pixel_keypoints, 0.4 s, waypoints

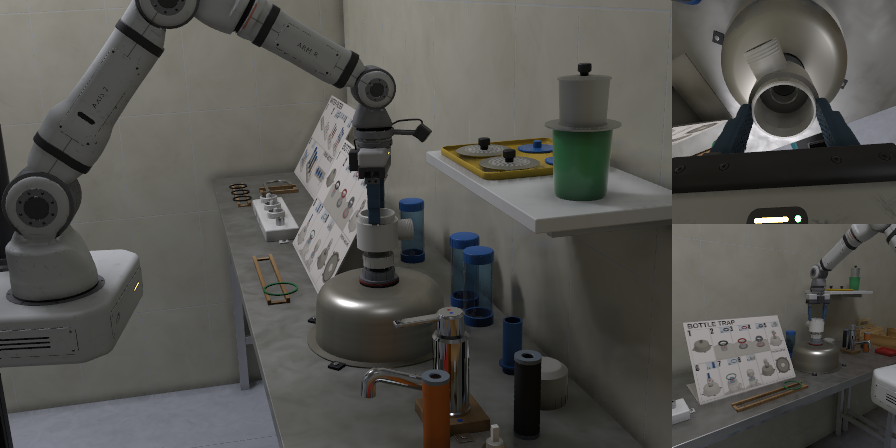R 74 -23 1514, 4 96 28, -15 29 -95, 65. Base. Camera 1450, -5 -96 -28

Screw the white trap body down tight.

R537382500556474485522484515 B499500500
